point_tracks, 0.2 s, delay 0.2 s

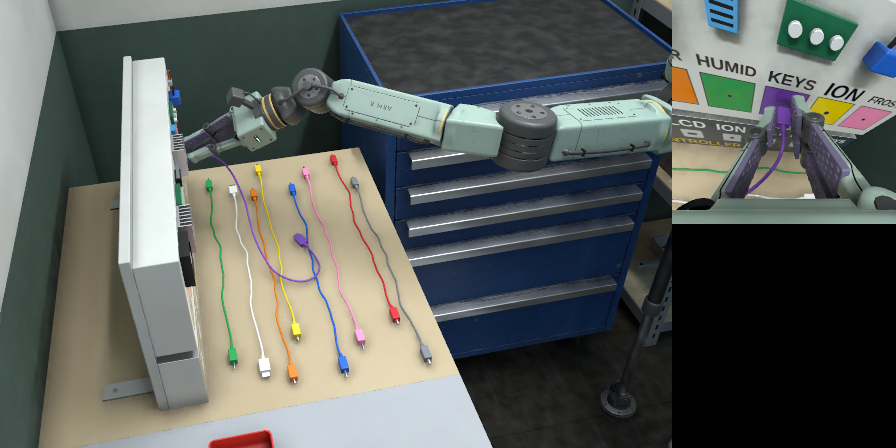R -253 -137 1360, -89 39 26, -19 -80 57, 16. Base. Camera 914, -3 -78 -62
0: (253.2, 120.6, 1.329)
1: (197.8, 155.7, 1.350)
2: (196.2, 141.0, 1.370)
base: (0.000, 0.000, 0.000)

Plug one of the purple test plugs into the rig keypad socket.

0: (249.7, 121.9, 1.329)
1: (193.7, 153.4, 1.354)
2: (192.9, 145.0, 1.365)
